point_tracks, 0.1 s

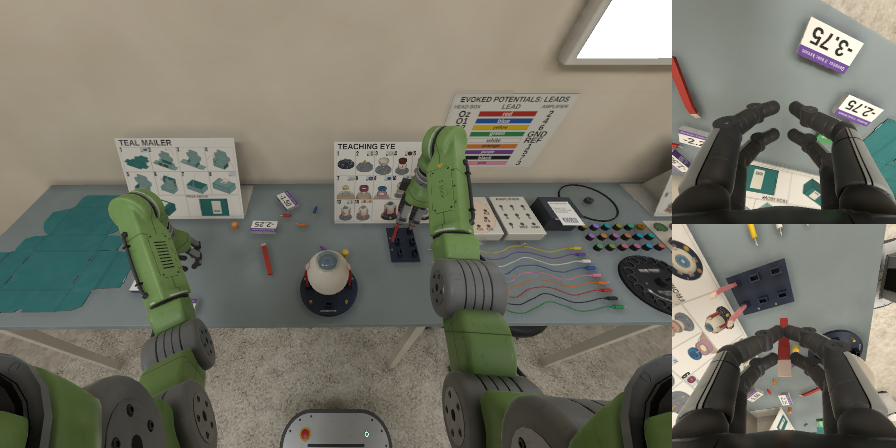R 203 -19 767, -12 60 79, -24 76 -61, 0, tips 19 -7 146, 18 7 146, -18 14 146, -18 -14 146. L -430 109 769, -4 55 84, -94 27 -22, 9, tips 18 12 147, 18 -13 147, -18 -13 147, -18 12 147. Base. Head 0 50. Camera 787, 0 -64 -77
0: (420.3, 187.4, 0.672)
1: (405.1, 214.0, 0.773)
2: (404.5, 219.1, 0.761)
3: (0.019, -0.007, 0.146)
4: (0.018, 0.007, 0.146)
5: (-0.018, 0.014, 0.146)
6: (-0.018, -0.014, 0.146)
10: (167.2, 240.1, 0.669)
11: (182.1, 261.9, 0.766)
12: (192.7, 258.9, 0.773)
13: (0.018, 0.012, 0.147)
14: (0.018, -0.013, 0.147)
15: (-0.018, -0.013, 0.147)
16: (-0.018, 0.012, 0.147)
base: (0.000, 0.000, 0.000)
head: (0.001, 0.873)

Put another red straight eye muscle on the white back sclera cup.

0: (410.9, 200.5, 0.639)
1: (397.1, 226.0, 0.741)
2: (394.6, 231.0, 0.730)
3: (0.019, -0.005, 0.145)
4: (0.018, 0.004, 0.144)
5: (-0.018, 0.009, 0.145)
6: (-0.018, -0.009, 0.145)
10: (167.2, 240.1, 0.669)
11: (182.0, 261.9, 0.766)
12: (192.7, 258.9, 0.772)
head: (-0.002, 0.873)
